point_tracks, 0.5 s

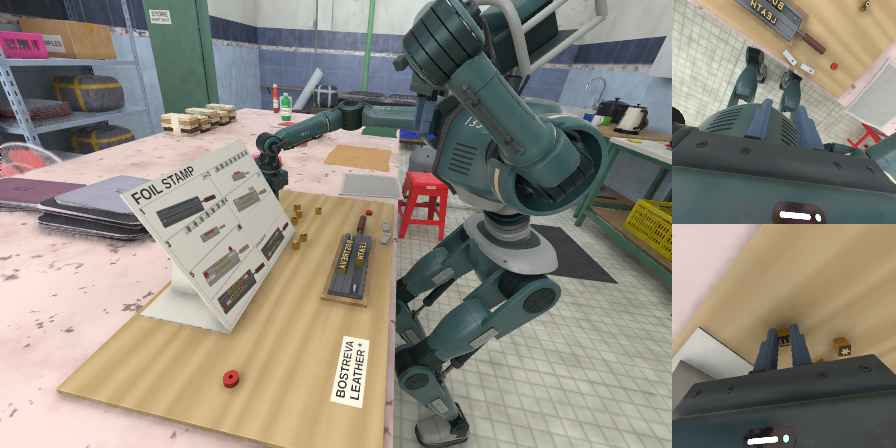R -213 -54 997, -7 87 48, 63 -34 70, 17. L 207 -238 734, -6 87 49, -15 -49 86, 32. Base. Camera 480, 6 -87 -48
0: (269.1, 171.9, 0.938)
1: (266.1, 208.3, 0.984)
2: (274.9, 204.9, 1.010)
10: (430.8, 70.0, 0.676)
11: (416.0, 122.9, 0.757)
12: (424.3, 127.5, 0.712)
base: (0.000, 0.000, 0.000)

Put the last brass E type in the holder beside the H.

0: (272.9, 161.5, 0.922)
1: (270.5, 198.7, 0.970)
2: (277.4, 196.2, 0.990)
10: (430.6, 69.9, 0.675)
11: (415.9, 122.9, 0.756)
12: (424.3, 127.4, 0.712)
